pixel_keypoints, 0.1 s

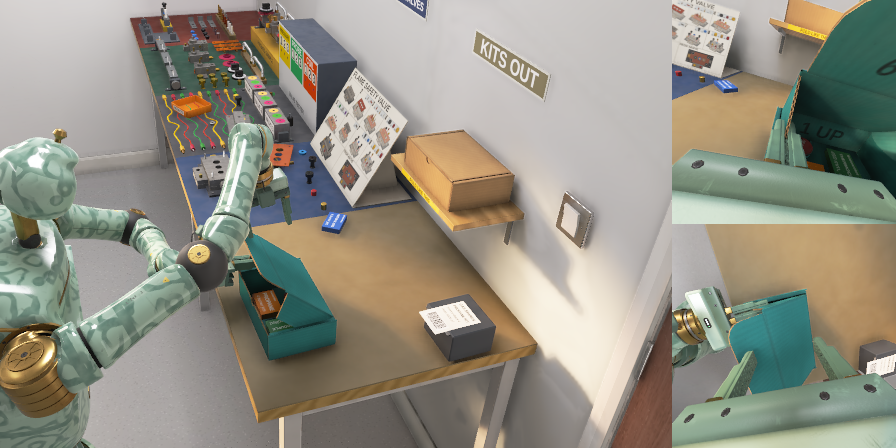R -148 2 1464, 11 79 60, 91 -32 25, 79. L -185 88 1574, 90 -7 43, 40 50 -77, 2. Base. Camera 1907, 4 -83 -56

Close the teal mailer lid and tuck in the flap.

R418445505407523505449501505 L373561501423558503421552500 B500500500
